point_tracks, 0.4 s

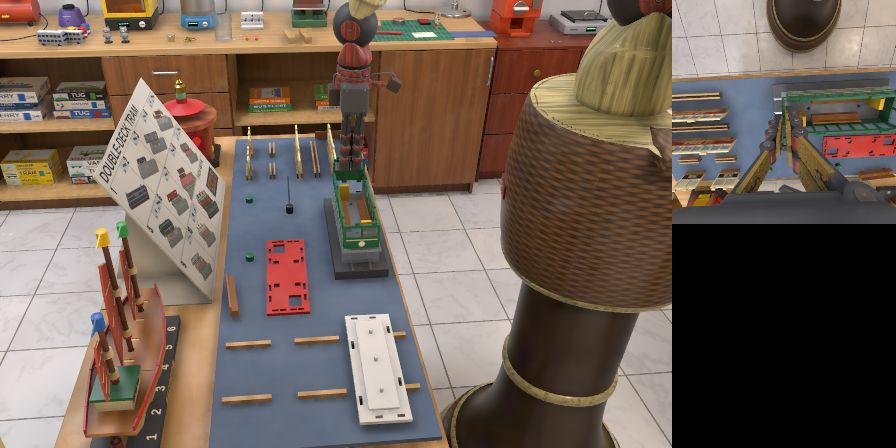R 29 -130 1236, -2 83 56, 9 55 -83, 3. Base. Camera 711, 1 -83 -56
0: (351.1, 105.5, 1.169)
1: (348.4, 157.6, 1.245)
2: (349.6, 162.7, 1.226)
base: (0.000, 0.000, 0.000)

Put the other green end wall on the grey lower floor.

0: (351.0, 105.5, 1.171)
1: (348.4, 157.8, 1.245)
2: (349.5, 162.3, 1.229)
